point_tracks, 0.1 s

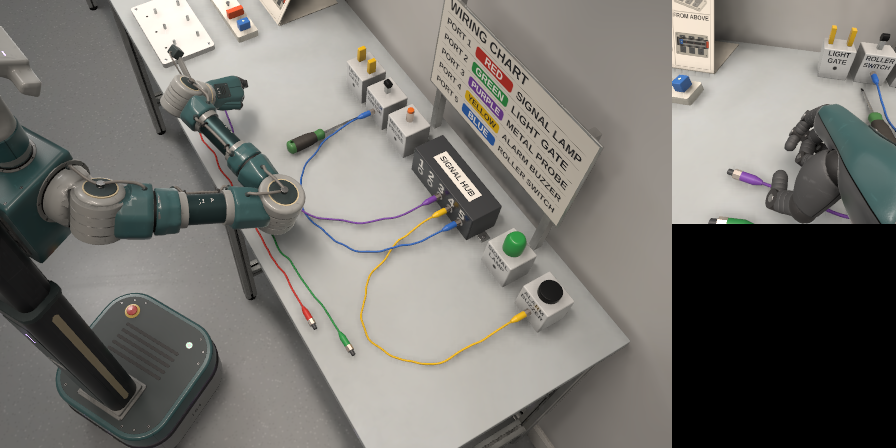R -272 -318 1617, -18 0 98, 93 -32 18, 13, tips 17 27 107, 17 68 108, 6 43 74, -10 40 66, -22 39 60. Base. Camera 1300, 0 -52 -86
0: (224.9, 82.6, 1.499)
1: (217.3, 95.0, 1.614)
2: (230.4, 91.1, 1.620)
3: (0.017, 0.027, 0.107)
4: (0.017, 0.068, 0.108)
5: (0.006, 0.043, 0.074)
6: (-0.010, 0.040, 0.066)
7: (-0.022, 0.039, 0.060)
base: (0.000, 0.000, 0.000)

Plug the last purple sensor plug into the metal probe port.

0: (224.3, 83.2, 1.507)
1: (216.8, 95.5, 1.622)
2: (229.9, 91.6, 1.628)
4: (0.017, 0.067, 0.108)
5: (0.006, 0.044, 0.074)
7: (-0.021, 0.039, 0.060)
